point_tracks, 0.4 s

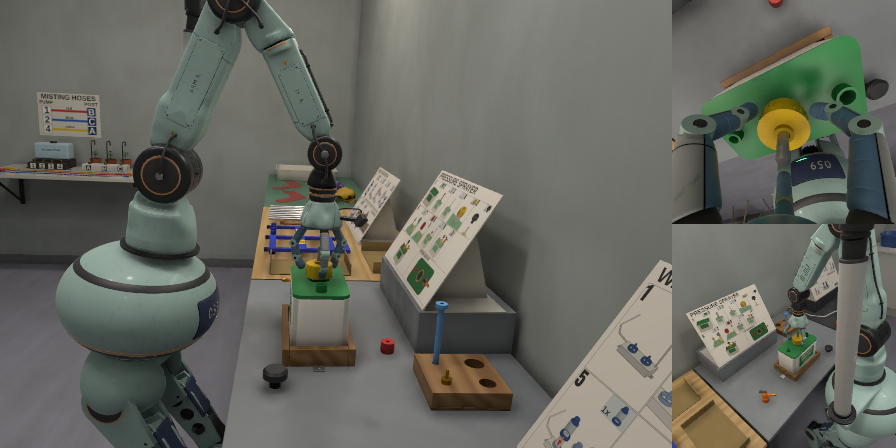R -37 93 1137, -6 97 23, -75 11 -65, 67, tips 0 -42 146, 36 21 146, -36 21 146. Base. Camera 1278, 5 -97 -22
0: (320.9, 212.0, 1.109)
1: (332.9, 261.4, 1.166)
2: (302.8, 267.9, 1.109)
3: (0.000, -0.042, 0.146)
4: (0.036, 0.021, 0.146)
5: (-0.036, 0.021, 0.146)
base: (0.000, 0.000, 0.000)

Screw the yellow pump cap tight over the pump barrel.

0: (320.8, 211.9, 1.110)
1: (319.5, 258.8, 1.180)
2: (316.8, 270.8, 1.095)
